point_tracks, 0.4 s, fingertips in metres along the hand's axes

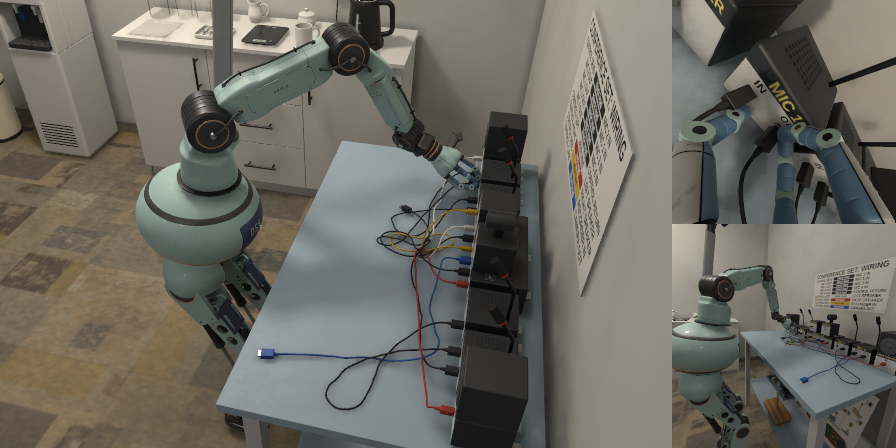R 410 -120 1716, 82 55 19, 3 29 -96, 24, tips 0 -50 149, 2 -1 140, -5 5 142. Base. Camera 1027, 0 -78 -62
0: (443.3, 158.5, 1.693)
1: (473.5, 180.2, 1.737)
2: (477.3, 183.5, 1.695)
3 thumb: (0.000, -0.050, 0.149)
4 index: (0.002, -0.001, 0.140)
5 middle: (-0.005, 0.005, 0.142)
base: (0.000, 0.000, 0.000)

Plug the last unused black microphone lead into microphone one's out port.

0: (444.3, 158.6, 1.696)
1: (474.2, 180.4, 1.740)
2: (478.0, 183.8, 1.698)
3 thumb: (0.000, -0.059, 0.148)
4 index: (0.001, -0.001, 0.142)
5 middle: (-0.001, 0.000, 0.142)
base: (0.000, 0.000, 0.001)
